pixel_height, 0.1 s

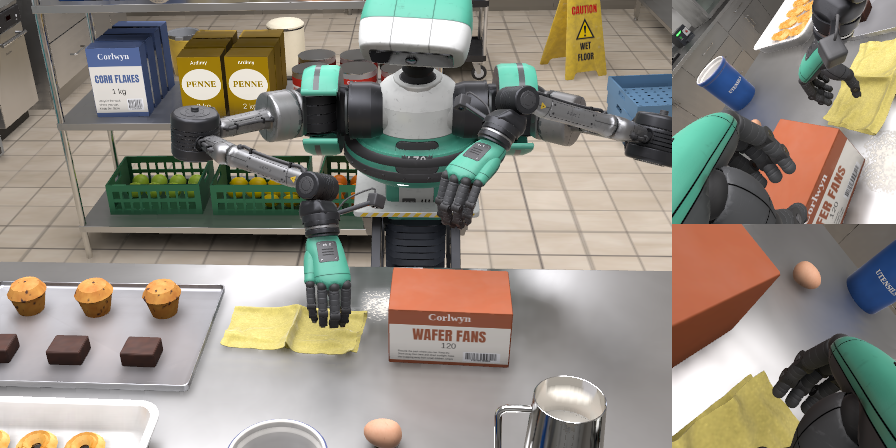R -28 816 1161, -4 100 1, 17 2 -98, 42, tips 15 10 124, 21 68 125, 4 67 125, -13 68 122, -27 70 109. L 185 675 1243, -11 99 -9, 73 14 67, 26, tips 15 -26 124, 21 -67 125, 4 -68 125, -13 -68 122, -27 -70 109. Camera 872, -2 48 88, 100 4 0

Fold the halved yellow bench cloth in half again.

R328309062500481498487t500514500i500500500m500500500r500501499l500500500 L456215197500500500499t500500500i500500500m500500500r500501500l500500500
